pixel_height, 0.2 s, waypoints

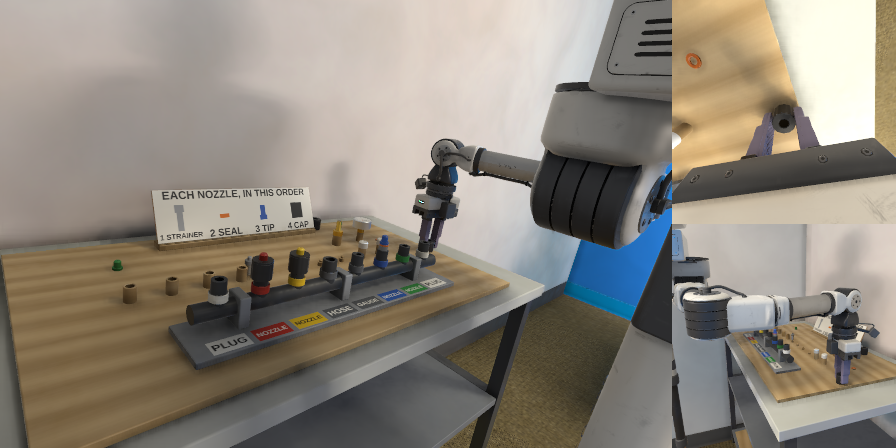R 273 281 926, 0 100 0, 83 0 56, 28. Base. Camera 312, 4 28 96, 99 -14 0

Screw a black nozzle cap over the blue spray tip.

R427242031500500500492 B500500500
